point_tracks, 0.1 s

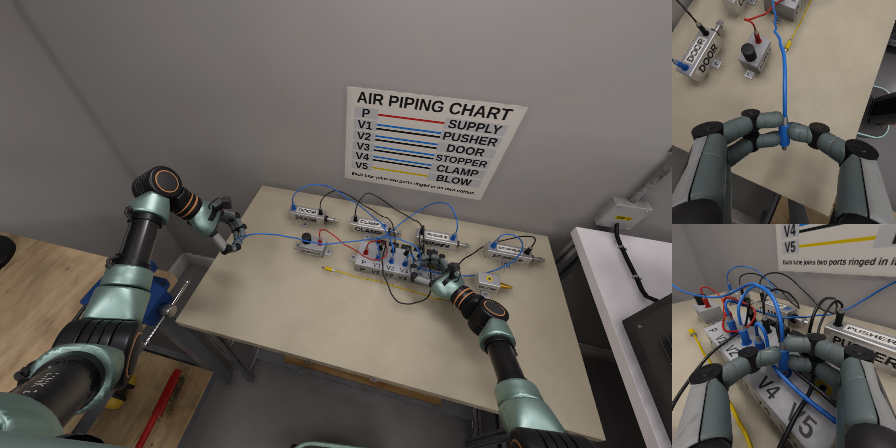R 239 105 846, -50 -50 71, 86 -38 33, 3, tips 0 -11 128, 12 8 129, -12 10 131. L -245 44 757, 52 51 68, 11 75 -65, 3, tips 0 11 128, 12 -9 130, -12 -10 130. Base. Camera 769, 0 -66 -75
0: (448.9, 285.9, 0.761)
1: (413.9, 260.6, 0.842)
2: (420.1, 257.2, 0.850)
3: (0.000, -0.011, 0.128)
4: (0.012, 0.008, 0.129)
5: (-0.012, 0.010, 0.131)
10: (202.7, 215.2, 0.675)
11: (240.5, 243.4, 0.749)
12: (241.4, 236.3, 0.764)
13: (0.000, 0.011, 0.128)
14: (0.012, -0.009, 0.130)
15: (-0.012, -0.010, 0.130)
base: (0.000, 0.000, 0.000)

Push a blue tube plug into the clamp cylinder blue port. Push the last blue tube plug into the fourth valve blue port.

0: (450.0, 289.5, 0.760)
1: (415.3, 263.8, 0.842)
2: (420.6, 260.9, 0.849)
3: (0.000, 0.004, 0.118)
4: (0.012, -0.005, 0.122)
5: (-0.012, -0.004, 0.122)
10: (202.8, 215.1, 0.675)
11: (240.7, 242.7, 0.750)
12: (241.5, 236.7, 0.763)
13: (0.000, -0.004, 0.118)
14: (0.012, 0.004, 0.122)
15: (-0.012, 0.004, 0.122)
